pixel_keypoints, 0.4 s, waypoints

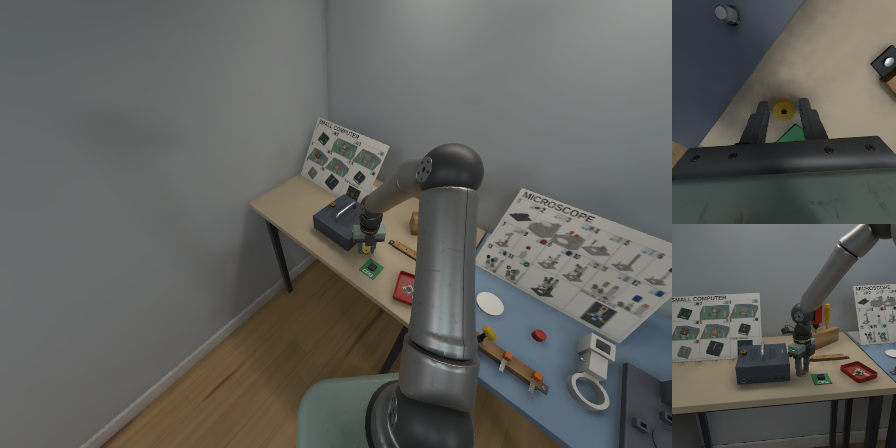R 115 100 913, 0 70 72, 100 -4 3, 36. Head -5 46. Camera 741, 0 -70 -72

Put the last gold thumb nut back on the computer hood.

R532502489527534491532534490
